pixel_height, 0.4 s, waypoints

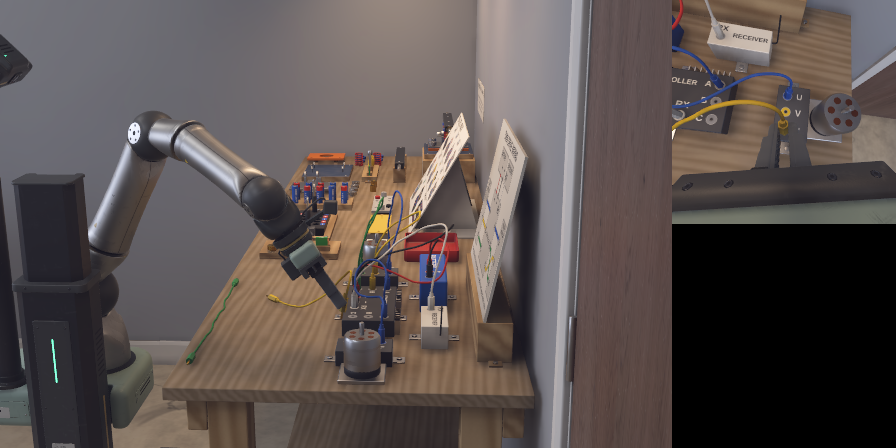R -6 563 1574, 56 82 -7, 10 -15 -98, 10. Base. Camera 670, 0 26 97, 100 2 0

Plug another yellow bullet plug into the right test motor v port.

R357316077517519479490 B500500500
